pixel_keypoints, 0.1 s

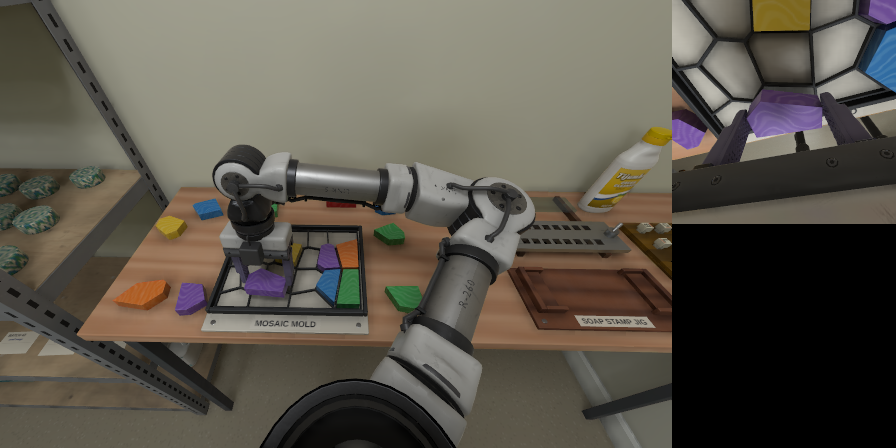R -135 103 517, 0 79 61, 100 4 -6, 77. Base. Camera 503, 0 -71 -71

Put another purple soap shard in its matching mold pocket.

R418516497407587489453586502 B500500500
